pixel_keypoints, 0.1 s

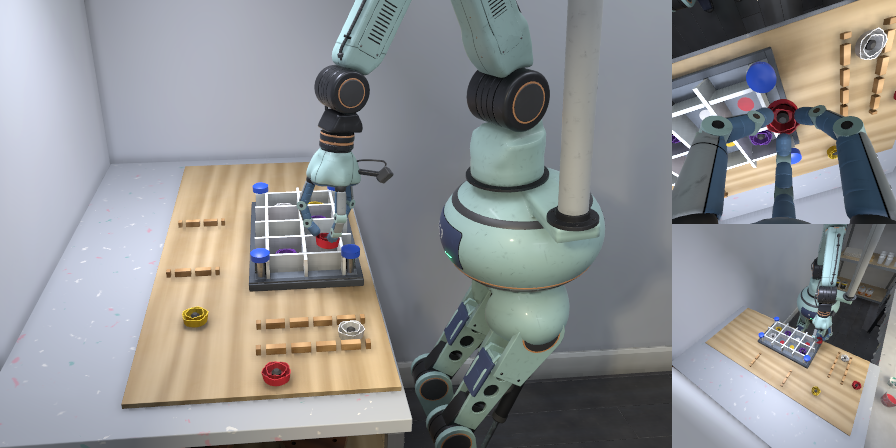R -14 11 1225, -9 94 33, -64 20 -74, 27, tips 0 -21 146, 19 11 147, -19 11 147. Base. Camera 685, 0 -89 -45

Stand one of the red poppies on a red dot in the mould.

R496402539493493532482498541t500504498i494497498m506497498 B500500500
